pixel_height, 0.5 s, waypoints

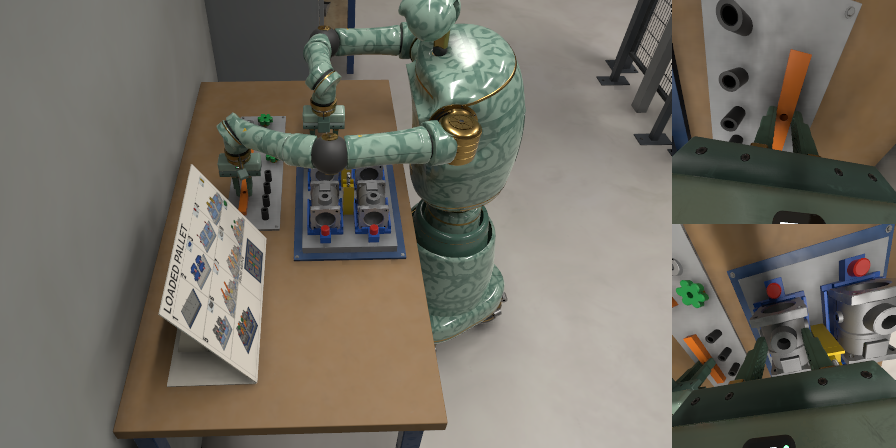R -31 985 1260, 0 100 -1, 100 0 2, 48. L -257 1082 1180, 0 100 1, -100 0 -3, 22. Base. Camera 1104, 0 72 70, 100 0 0

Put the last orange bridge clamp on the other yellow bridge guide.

R308127161500497500500 L245173085500492500479 B500500500
